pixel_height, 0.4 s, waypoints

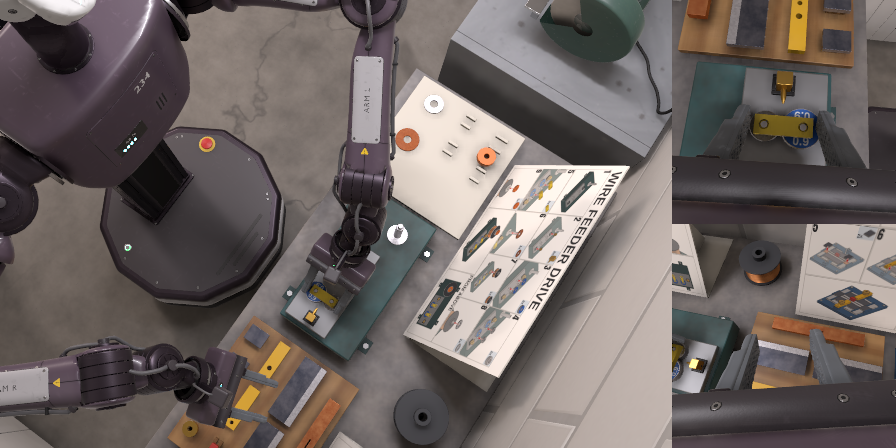R -122 1183 -19, 68 70 -22, -30 0 -95, 47. L -29 1316 167, -34 79 -51, -83 0 56, 61. Base. Camera 1401, 0 97 23, 100 0 0

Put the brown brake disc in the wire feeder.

R263399218500500500500 L323292098500497500500 B500500500
